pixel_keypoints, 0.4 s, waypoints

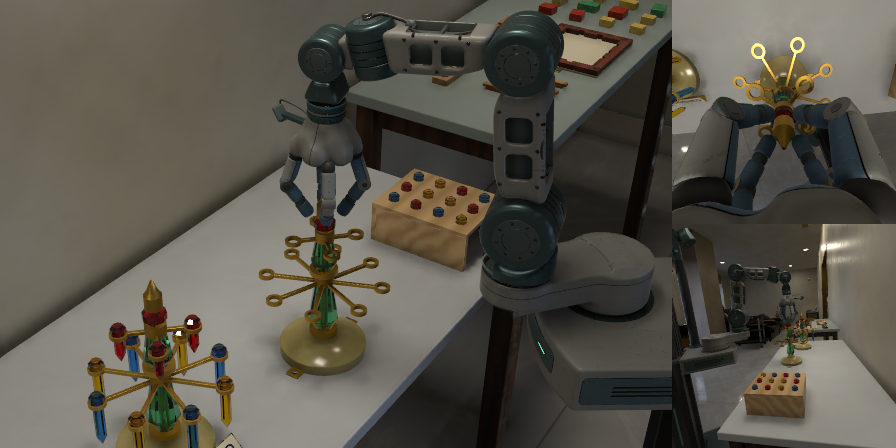R -17 -28 1655, -2 85 53, 100 -3 8, 37, tips 0 -28 157, 28 0 157, 0 28 158, -28 0 157. Base. Camera 1142, 2 -85 -53

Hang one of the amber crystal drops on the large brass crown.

R492335488472439489510437489t500500500i500500500m500500500r501500500 B500500500
